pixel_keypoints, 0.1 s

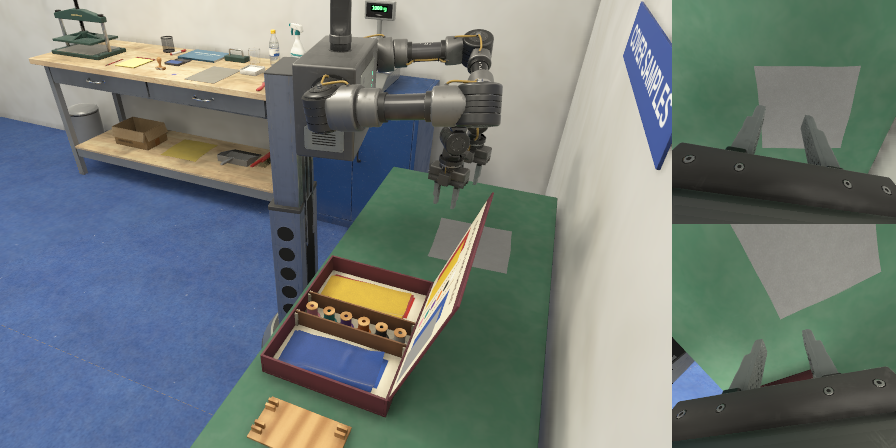R 336 -68 1462, -1 83 55, 83 32 -46, 45. L 443 -153 1592, 0 83 56, 83 31 -46, 45. Base. Camera 1752, 0 -83 -56

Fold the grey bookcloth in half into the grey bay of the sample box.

R612414499597461499617470499 L635382500639435499620427500 B503500528
